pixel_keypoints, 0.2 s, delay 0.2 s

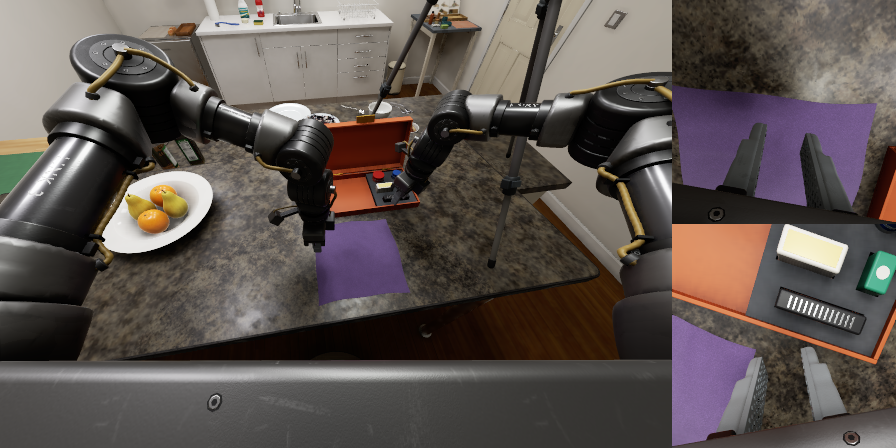R 198 -83 701, -12 46 88, 76 -53 38, 30. L -48 48 597, 0 58 81, 0 -81 58, 30. Base. Head 0 54. Camera 603, 0 -59 -81

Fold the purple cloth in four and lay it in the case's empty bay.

R578436465559485458565470468 L482509553483534543486557546 B500500500
